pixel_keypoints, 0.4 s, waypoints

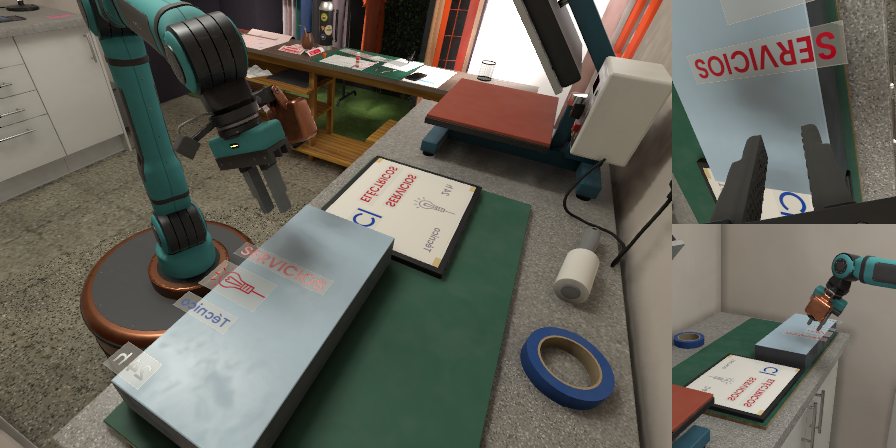R -96 -31 564, 32 84 43, -82 1 58, 26. Camera 474, 5 -78 -63

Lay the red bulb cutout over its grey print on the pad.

R298417485360511427348525440
